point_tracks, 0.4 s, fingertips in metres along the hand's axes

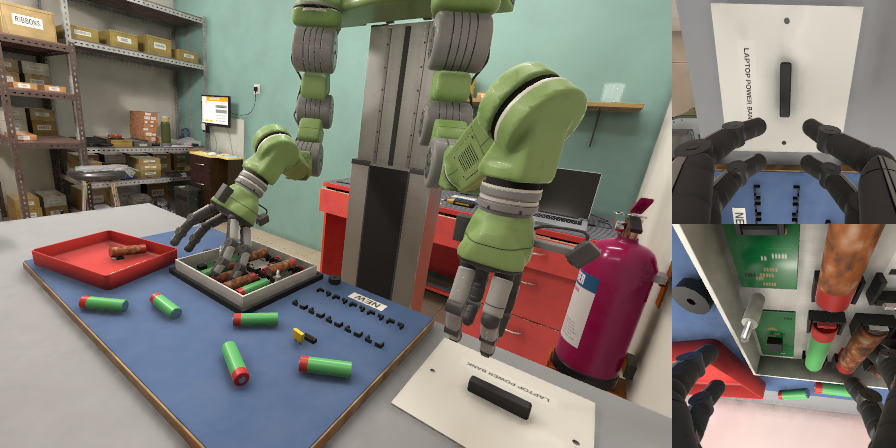R -249 61 643, -51 84 -17, 77 36 -52, 126, tips 18 -66 147, 18 77 143, -18 65 147, -18 -65 147. L 172 128 418, -9 95 29, -61 18 -77, 31, tips 19 24 147, 18 -24 147, -18 -24 146, -18 24 146. Base. Camera 314, 9 -96 -28
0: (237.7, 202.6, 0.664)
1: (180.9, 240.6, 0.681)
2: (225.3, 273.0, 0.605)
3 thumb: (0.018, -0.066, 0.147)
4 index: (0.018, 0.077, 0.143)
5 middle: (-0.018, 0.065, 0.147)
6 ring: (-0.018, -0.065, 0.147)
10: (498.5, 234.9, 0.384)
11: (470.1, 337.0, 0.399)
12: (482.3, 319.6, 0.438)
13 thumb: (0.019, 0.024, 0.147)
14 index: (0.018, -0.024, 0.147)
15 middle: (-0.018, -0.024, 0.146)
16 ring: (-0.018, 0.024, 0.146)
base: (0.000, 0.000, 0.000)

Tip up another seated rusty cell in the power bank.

0: (236.5, 202.4, 0.666)
1: (181.5, 241.0, 0.680)
2: (221.1, 270.8, 0.613)
4 index: (0.018, 0.028, 0.149)
5 middle: (-0.018, 0.066, 0.147)
6 ring: (-0.018, -0.066, 0.147)
10: (497.4, 234.1, 0.385)
11: (469.3, 336.2, 0.399)
12: (481.5, 318.8, 0.439)
13 thumb: (0.019, 0.023, 0.146)
15 middle: (-0.018, -0.023, 0.146)
16 ring: (-0.018, 0.023, 0.146)
